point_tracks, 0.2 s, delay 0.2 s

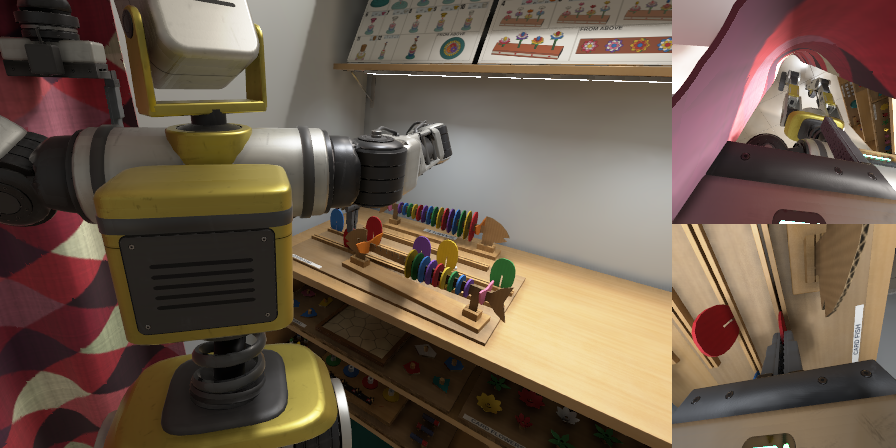R 48 14 1098, -3 92 38, -63 28 -73, 3. L -397 -144 541, -3 92 38, 98 -5 21, 110. Base. Camera 520, 3 -92 -38
0: (352.6, 190.1, 1.052)
1: (352.8, 226.4, 1.106)
2: (348.3, 228.6, 1.089)
10: (52.0, 39.7, 0.495)
11: (120.6, 128.4, 0.555)
12: (23.5, 128.1, 0.528)
base: (0.000, 0.000, 0.000)

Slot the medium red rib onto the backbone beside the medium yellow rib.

0: (359.7, 170.6, 1.006)
1: (358.7, 209.5, 1.060)
2: (355.6, 211.4, 1.044)
10: (51.8, 39.5, 0.495)
11: (120.4, 128.3, 0.555)
12: (23.4, 128.0, 0.527)
